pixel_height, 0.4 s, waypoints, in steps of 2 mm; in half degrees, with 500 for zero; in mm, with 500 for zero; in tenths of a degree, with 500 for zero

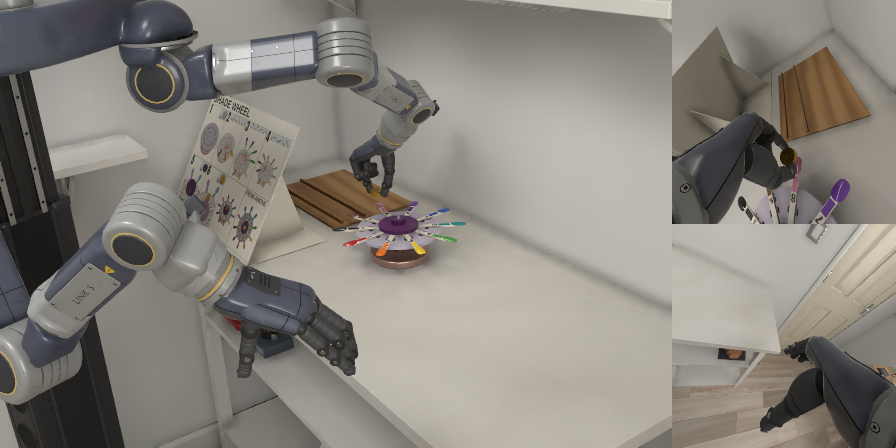R -81 487 724, 8 99 10, 100 -9 4, 96, tips 15 -12 123, 21 106 124, 4 106 125, -13 107 122, -28 104 102. L 45 595 1511, 0 100 1, 74 1 -67, 12, tips 15 -27 124, 15 -65 126, 6 -45 63, -10 -42 56, -22 -41 51. Base. Camera 1496, -3 41 91, 100 7 0

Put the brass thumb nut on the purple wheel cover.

R294359505500500500500 L387194458499451500488t501489497i501510497m500500500r500500500l500500500 B500500500
